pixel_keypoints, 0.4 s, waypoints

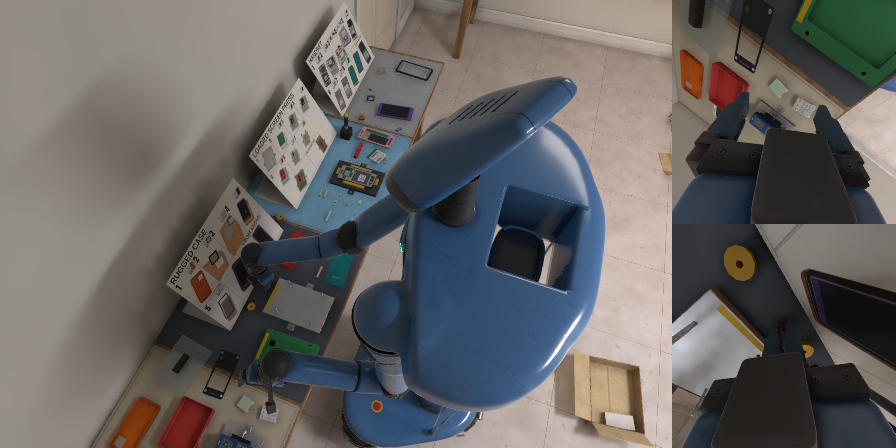R -249 213 1643, 4 52 85, -72 -58 39, 10. L -222 457 1344, -33 49 81, 94 20 26, 94. Base. Camera 1518, -4 -52 -85

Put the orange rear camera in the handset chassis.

R423559487430585490427580487 L431721500 B500500500
